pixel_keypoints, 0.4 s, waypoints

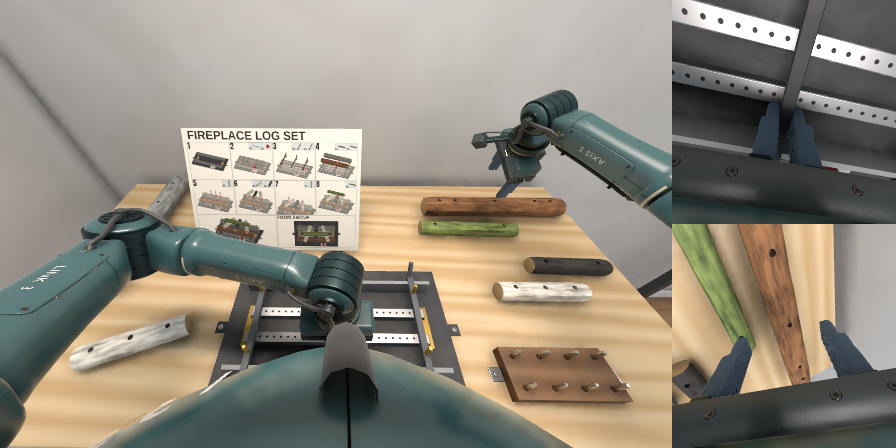R 405 -111 626, 17 39 90, 1 -92 40, 72. L 2 219 463, 0 70 71, 100 1 -1, 12. Base. Head 2 46. Camera 528, 0 -70 -72

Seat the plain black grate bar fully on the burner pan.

R684384499665456499656410499 L500632501512675502487675502 B500500500
